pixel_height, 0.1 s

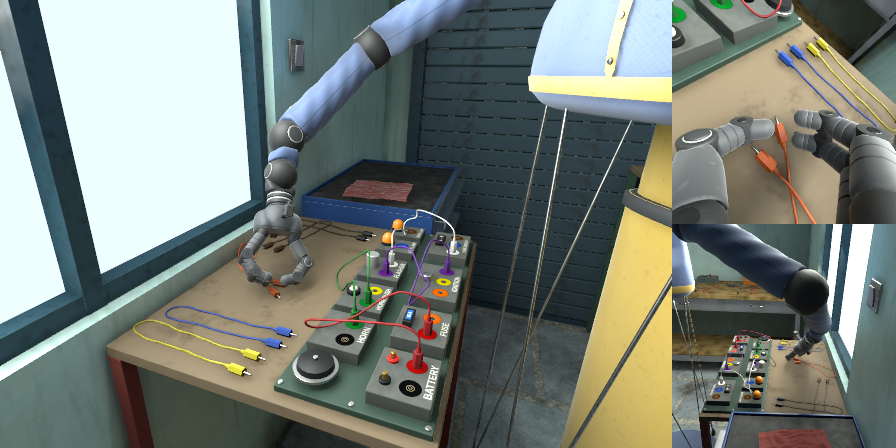R -126 422 744, 1 72 -69, -93 -24 -27, 21, tips 0 -23 159, 15 21 160, -15 21 160. Base. Camera 453, 0 36 93, 100 -1 0

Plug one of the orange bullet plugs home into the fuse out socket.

R274283028500501500499t500500500i500500500m500500500
